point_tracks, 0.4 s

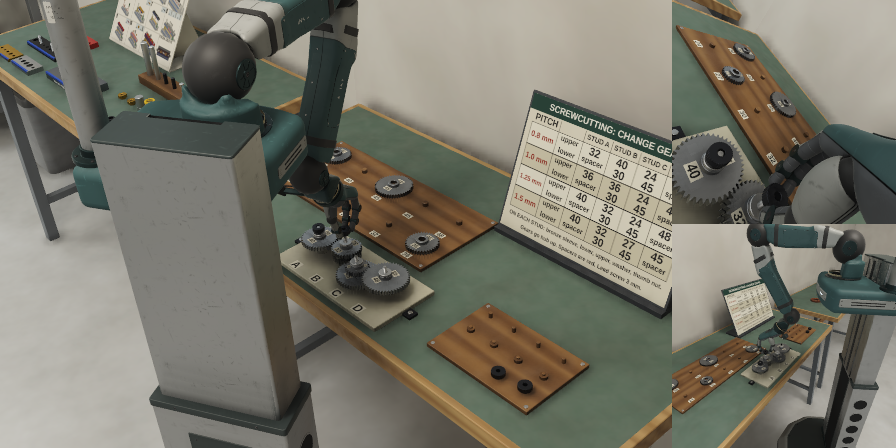R 18 10 1918, 11 81 57, 54 -53 66, 19, tips 15 28 124, 23 62 126, 7 62 125. Base. Camera 1173, -9 -82 -56
0: (337.5, 180.0, 1.849)
1: (338.5, 232.5, 1.906)
2: (348.2, 222.7, 1.931)
3: (0.015, 0.028, 0.124)
4: (0.023, 0.062, 0.126)
5: (0.007, 0.062, 0.125)
base: (0.000, 0.000, 0.000)

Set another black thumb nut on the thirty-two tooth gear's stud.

0: (337.7, 184.5, 1.857)
1: (340.6, 234.7, 1.918)
2: (346.5, 228.7, 1.933)
3: (0.016, 0.046, 0.119)
4: (0.023, 0.053, 0.122)
5: (0.006, 0.054, 0.122)
